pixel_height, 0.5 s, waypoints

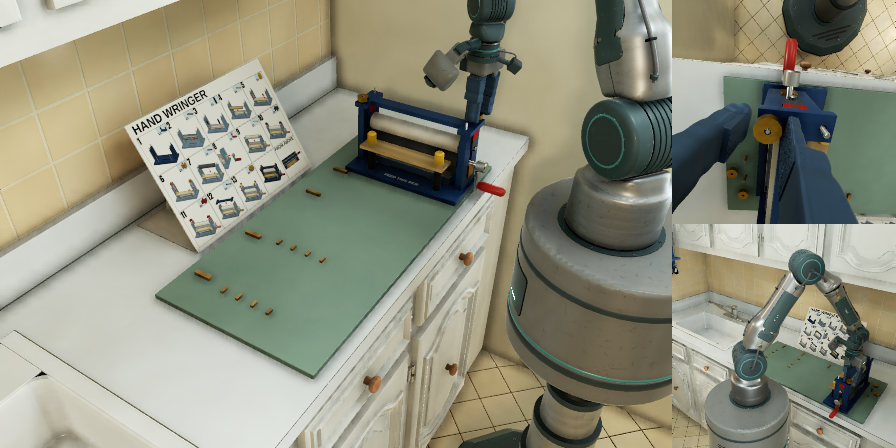R 300 652 1284, -4 100 -3, -69 -5 -72, 33. Base. Camera 852, -1 60 80, 100 2 0

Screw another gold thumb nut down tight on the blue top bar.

R480115199499372500500 B500500500
